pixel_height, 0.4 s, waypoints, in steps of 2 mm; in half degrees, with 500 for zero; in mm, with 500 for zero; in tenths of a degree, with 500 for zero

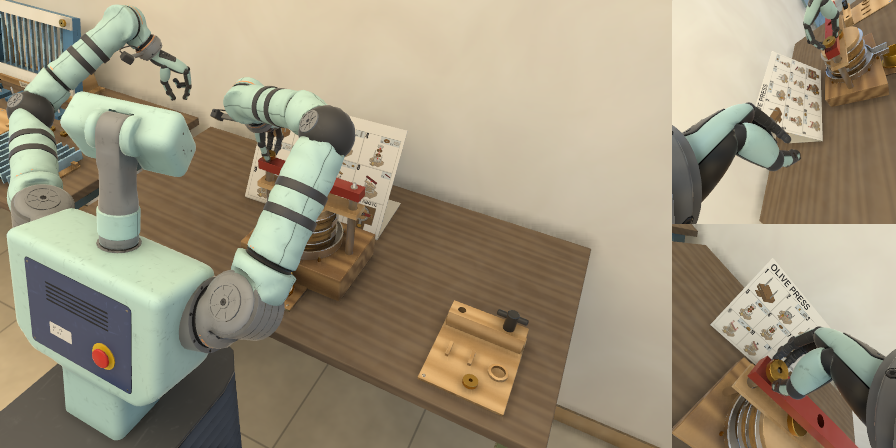R -127 661 1089, -1 100 0, 44 0 90, 20, tips 4 23 103, 22 54 105, 5 56 105. L -364 601 1247, -1 100 -1, -98 -1 -22, 6, tips 13 -26 104, 13 -53 105, 6 -36 62. Base. Camera 1720, 3 62 78, 100 -5 0

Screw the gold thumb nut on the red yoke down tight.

R268152530500517499485t516531487i496483493m500484493 L178095559500500500501t500500500i500500500m500500500 B500500500
